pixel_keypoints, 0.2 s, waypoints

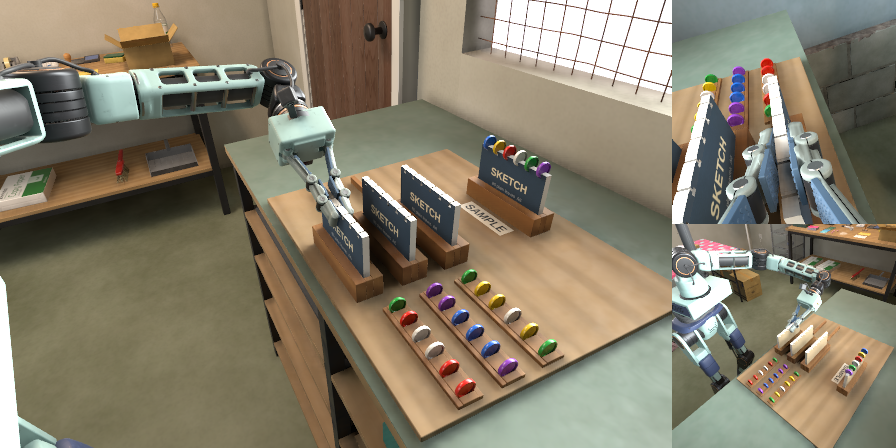R 2 -21 650, 39 81 -44, -91 28 -30, 10. Base. Camera 457, -7 -82 -56

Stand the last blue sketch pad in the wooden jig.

R471391502508476503493483505 B500500500
